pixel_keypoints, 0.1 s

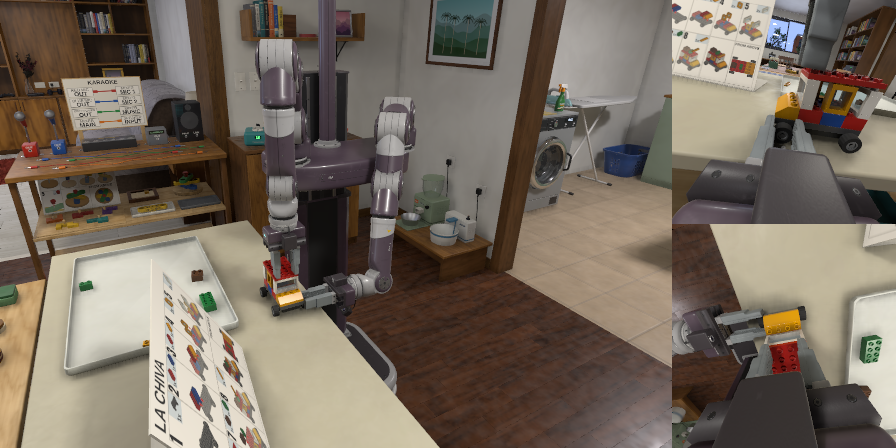R -127 117 1083, -1 91 40, -89 18 -41, 38. L -78 199 1122, -89 17 -42, -46 -36 81, 27. Base. Camera 662, 1 -91 -41

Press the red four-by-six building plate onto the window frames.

R447504502460564502439572502 L509595500468609490471615510 B500500500
